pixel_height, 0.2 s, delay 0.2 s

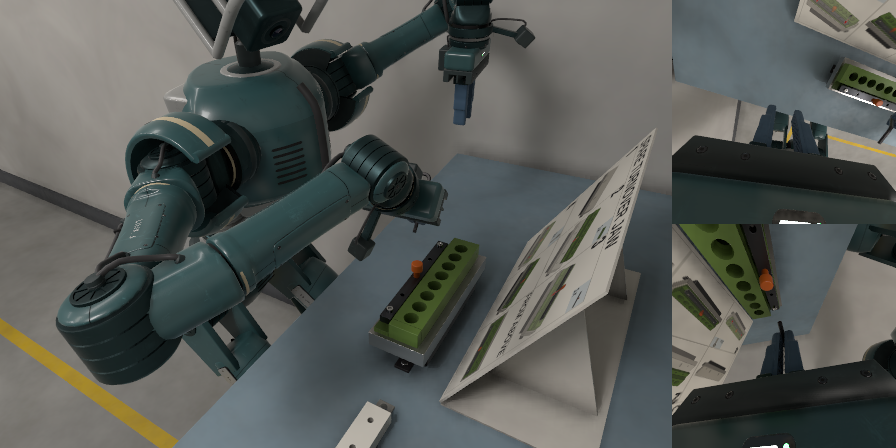R 95 410 632, 33 71 62, -88 0 47, 5. L 202 337 841, -1 100 2, -47 1 -88, 24. Base. Camera 586, -4 55 83, 100 6 0

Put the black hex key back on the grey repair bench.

R416215177500500500496 L462113249 B505465621
